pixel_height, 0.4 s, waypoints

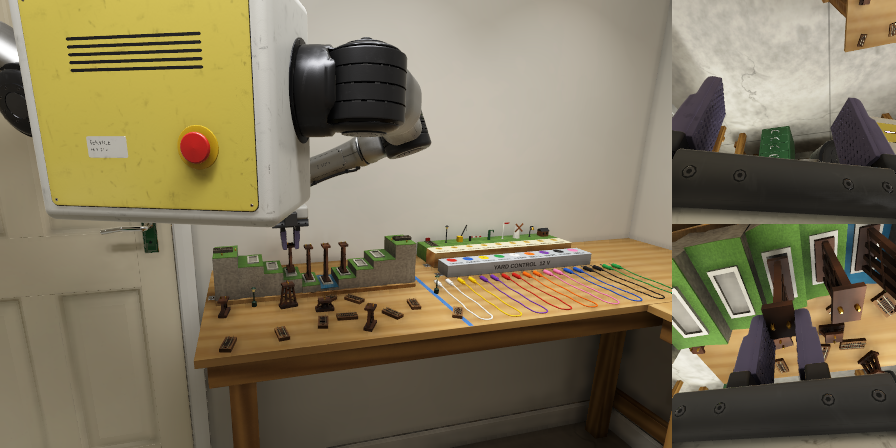R -124 303 1030, 1 100 -1, 97 -1 22, 21. L -555 -158 906, 0 100 0, 99 0 -16, 94. Base. Camera 444, 0 24 97, 100 0 0

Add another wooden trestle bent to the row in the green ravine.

R289245133500500500479 L072050602 B500500500
